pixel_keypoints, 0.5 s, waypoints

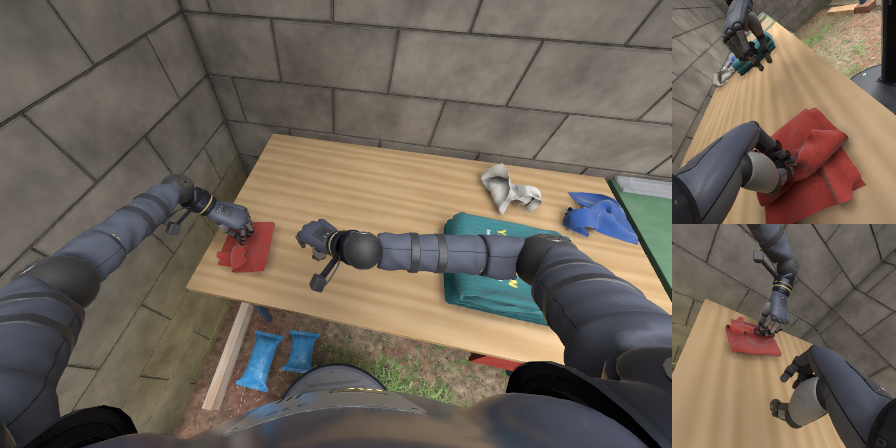R -70 69 676, -19 41 89, -72 -68 16, 16, tips 15 25 124, 15 69 125, 7 43 74, -10 40 66, -22 39 60. L -286 42 780, 0 57 82, -100 -6 4, 0, tips 15 -38 124, 22 -52 126, 3 -52 126, -13 -47 122, -28 -49 109. Base. Head -5 55. Camera 1496, 0 -57 -82

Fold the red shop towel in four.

R475504528472535525465524521t500506500i500494500m500500500r500500499l500500500 L392484500402519500409520500t505467484i496522490m502511494r500500500l500500500 B500500500 E501500
